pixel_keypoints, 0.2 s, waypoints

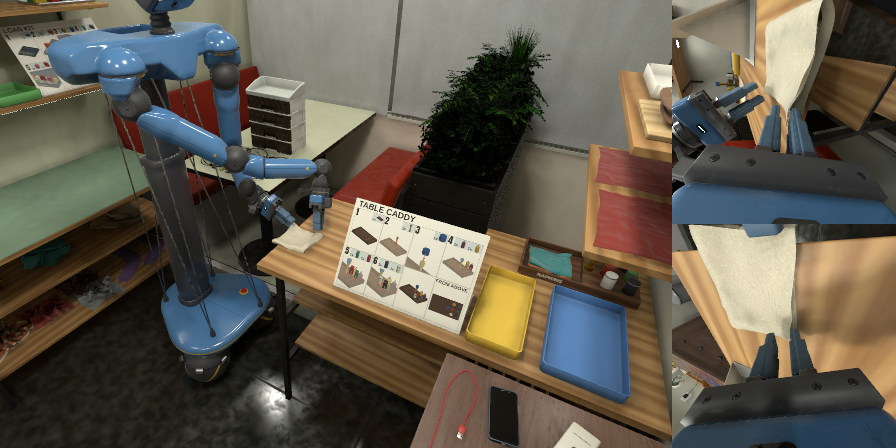R -69 11 1536, -7 99 10, 30 -8 95, 20. L -182 -8 1581, 79 61 -11, -38 61 69, 14. Base. Camera 915, 2 -83 -56

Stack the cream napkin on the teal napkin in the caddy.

R482449493479497497484494497 L428465505449496505452488505 B500500500
